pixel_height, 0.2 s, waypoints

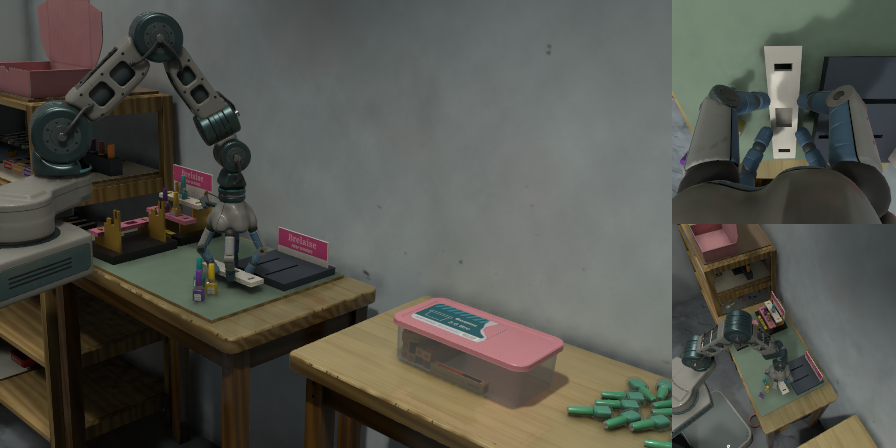R -210 590 1628, 1 100 0, 100 -1 4, 55, tips 0 -37 157, 36 0 157, 0 37 157, -36 0 157. Camera 635, 1 28 96, 100 -4 0

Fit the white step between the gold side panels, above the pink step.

R224251078500489500485t500509497i484500494m500485495r516500495
